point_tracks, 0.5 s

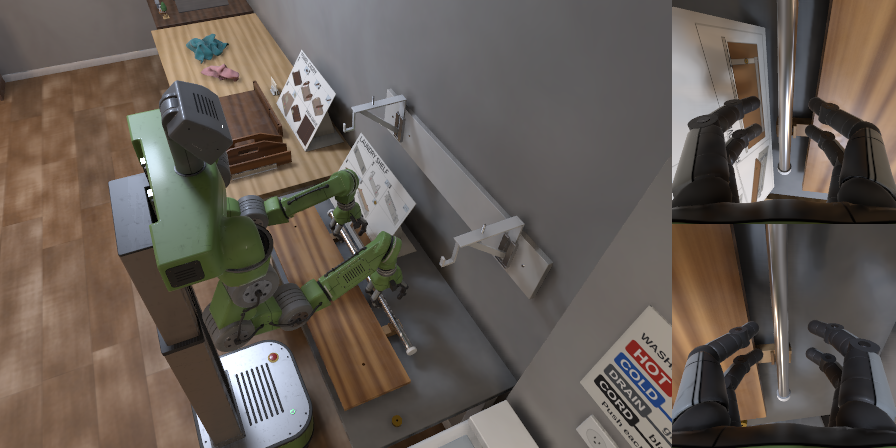R 162 229 1486, 10 65 76, 92 -35 19, 54, tips 19 -35 147, 18 35 146, -18 35 147, -18 -35 147. L 47 31 1662, 9 64 76, -92 34 -18, 53, tips 19 35 146, 18 -35 146, -18 -35 147, -18 35 147. Base. Camera 2144, 0 -68 -74
0: (385.4, 273.6, 1.395)
1: (375.5, 299.4, 1.479)
2: (396.3, 290.5, 1.492)
3: (0.019, -0.035, 0.147)
4: (0.018, 0.035, 0.146)
5: (-0.018, 0.035, 0.147)
6: (-0.018, -0.035, 0.147)
10: (345.9, 209.4, 1.570)
11: (338.7, 235.3, 1.655)
12: (357.6, 228.2, 1.669)
13: (0.019, 0.035, 0.146)
14: (0.018, -0.035, 0.146)
15: (-0.018, -0.035, 0.147)
16: (-0.018, 0.035, 0.147)
base: (0.000, 0.000, 0.000)

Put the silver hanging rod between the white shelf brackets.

0: (385.4, 277.4, 1.409)
1: (375.1, 302.5, 1.493)
2: (395.9, 294.0, 1.507)
4: (0.018, 0.035, 0.147)
10: (346.4, 213.9, 1.587)
11: (339.2, 239.6, 1.671)
12: (357.9, 232.5, 1.684)
13: (0.019, 0.036, 0.146)
15: (-0.018, -0.035, 0.146)
16: (-0.018, 0.035, 0.146)
